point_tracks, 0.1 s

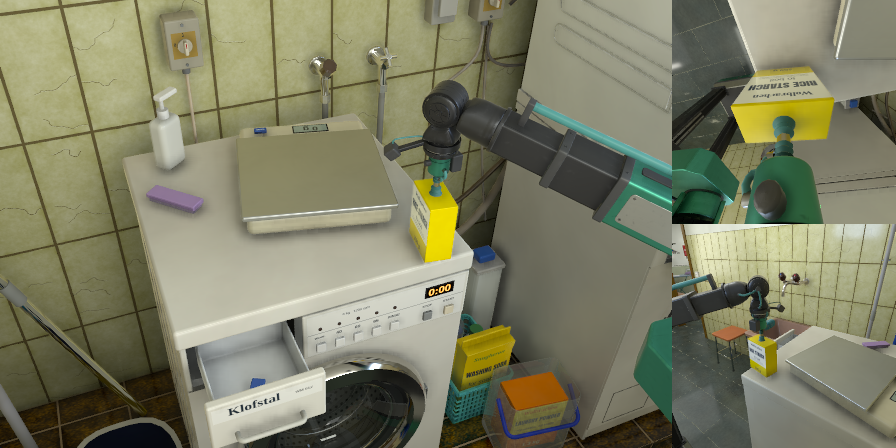R 189 -56 1303, 0 79 62, -37 -57 73, 0. Camera 1914, 1 -79 -62
0: (440.5, 139.6, 1.229)
1: (436.9, 196.7, 1.296)
2: (431.9, 191.0, 1.311)

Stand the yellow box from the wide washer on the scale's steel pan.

0: (441.3, 132.4, 1.220)
1: (437.6, 190.3, 1.287)
2: (432.5, 184.6, 1.301)
